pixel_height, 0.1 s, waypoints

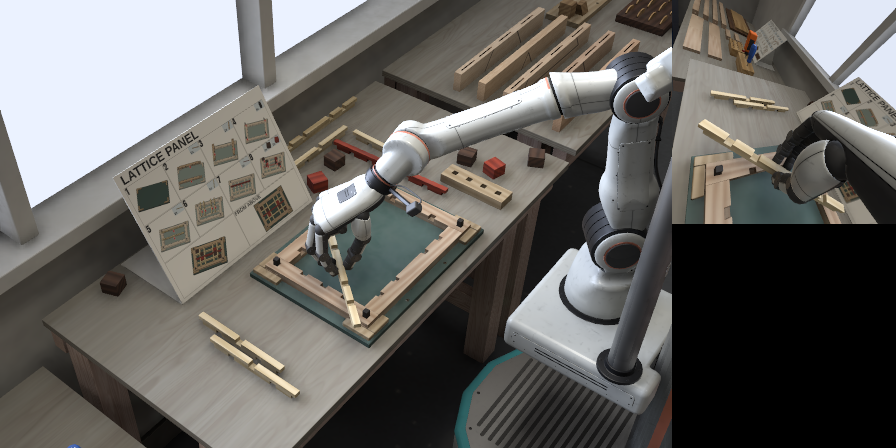R 3 1236 1258, -2 100 -2, -99 -2 -16, 9, tips 21 50 176, 34 79 178, 8 81 177, -14 60 79, -31 59 72. Base. Camera 1318, 0 67 74, 100 0 0

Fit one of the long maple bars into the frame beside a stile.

R349256082502519500491t502514496i499493498m500494497r500500500l501500500 B500500500
